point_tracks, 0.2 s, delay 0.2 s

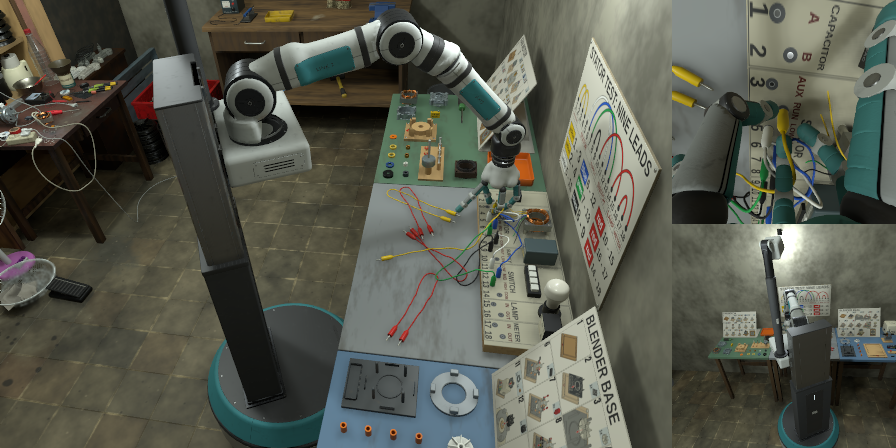R 470 -58 1466, 7 75 66, 53 53 -66, 29, tips 0 -22 146, 107 -35 134, 13 19 147, -13 18 147, -112 -36 130. Base. Camera 1017, -7 -75 -66
0: (500.4, 169.8, 1.387)
1: (488.4, 199.1, 1.482)
2: (500.8, 207.5, 1.449)
3: (0.000, -0.022, 0.146)
4: (0.107, -0.035, 0.134)
5: (0.013, 0.019, 0.147)
6: (-0.013, 0.018, 0.147)
7: (-0.112, -0.036, 0.130)
base: (0.000, 0.000, 0.000)

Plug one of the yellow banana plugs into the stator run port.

0: (500.4, 169.9, 1.387)
1: (490.2, 200.4, 1.477)
2: (498.9, 206.2, 1.454)
3: (0.000, -0.015, 0.146)
4: (0.113, -0.037, 0.129)
5: (0.008, 0.011, 0.147)
6: (-0.008, 0.011, 0.147)
